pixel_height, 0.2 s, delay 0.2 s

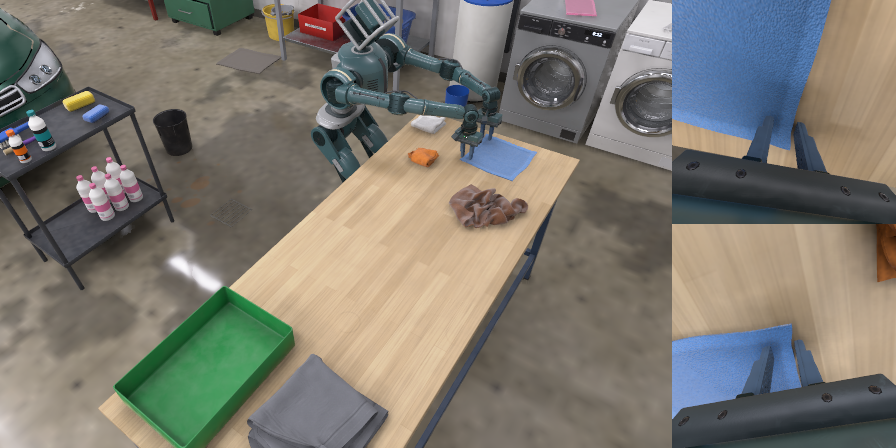R 523 1336 1795, 6 100 -5, -77 8 63, 29. L 640 1336 1936, 5 100 -5, -77 7 63, 28. Base. Camera 1350, -3 69 72, 100 4 0

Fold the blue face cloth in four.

R467155011500500500488 L486136010501500500490 B500500500
